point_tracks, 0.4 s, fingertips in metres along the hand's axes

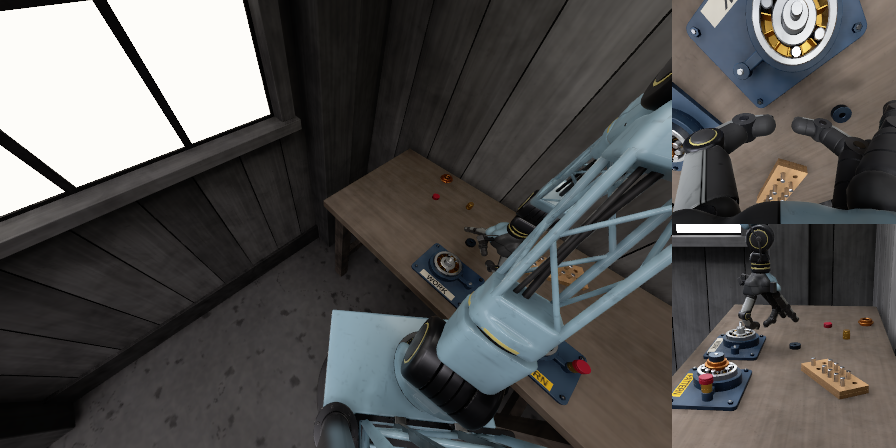R 543 127 814, 0 60 80, 1 -80 60, 19, tips 0 -22 157, 30 125 157, 0 20 160, -30 123 159. Base. Camera 1689, 0 -58 -81
0: (504.6, 240.4, 0.718)
1: (486.6, 262.9, 0.802)
2: (482.5, 253.4, 0.825)
3 thumb: (0.000, -0.022, 0.157)
4 index: (0.030, 0.125, 0.157)
5 middle: (0.000, 0.020, 0.160)
6 ring: (-0.030, 0.123, 0.159)
base: (0.000, 0.000, 0.000)

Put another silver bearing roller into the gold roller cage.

0: (538.1, 244.6, 0.711)
1: (516.2, 266.8, 0.796)
2: (511.9, 257.1, 0.818)
3 thumb: (0.000, -0.023, 0.157)
4 index: (0.030, 0.124, 0.157)
6 ring: (-0.030, 0.125, 0.157)
